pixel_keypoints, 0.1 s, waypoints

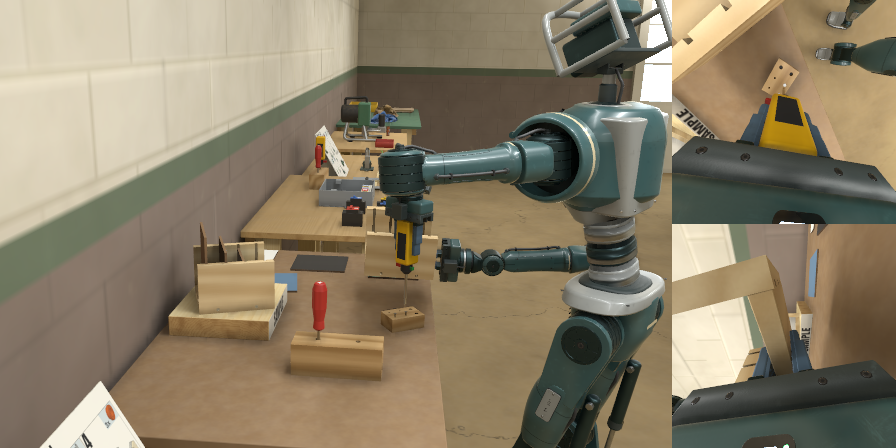R 211 93 1888, -100 -5 6, -2 90 44, 18. L 171 57 1659, -1 97 25, 68 19 -70, 42. Base. Camera 680, 1 -97 -25

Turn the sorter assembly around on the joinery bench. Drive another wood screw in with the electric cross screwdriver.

R621555492577546497577557488 L572459499578536502562529497
